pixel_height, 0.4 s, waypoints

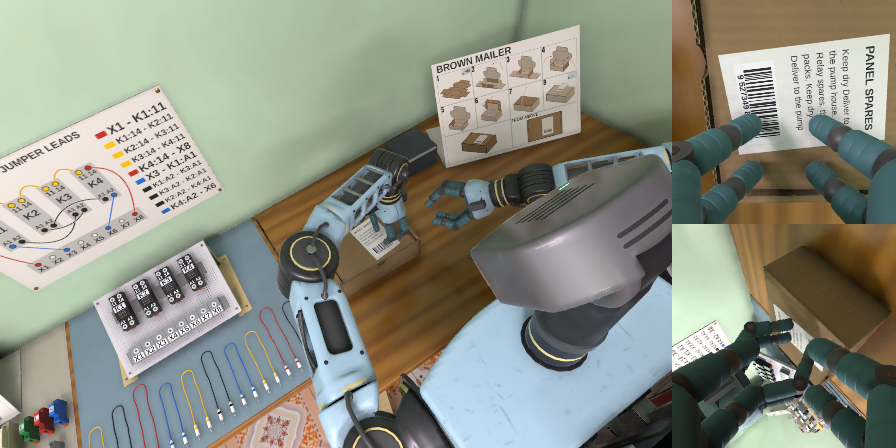R 109 737 578, -87 46 20, 29 79 -55, 30, tips 19 -23 131, 19 23 131, -19 23 131, -19 -23 131. L -11 794 569, -7 100 -1, -47 -3 88, 30, tips 18 24 131, 19 -22 131, -19 -23 131, -19 24 131. Base. Camera 888, -14 79 60, 98 18 0

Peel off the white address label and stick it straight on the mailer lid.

R435208151500500500500t500500500i500500500m500500500r500500500 L387231087500500500499t500499500i500500500m500499500r500500500 B500500500
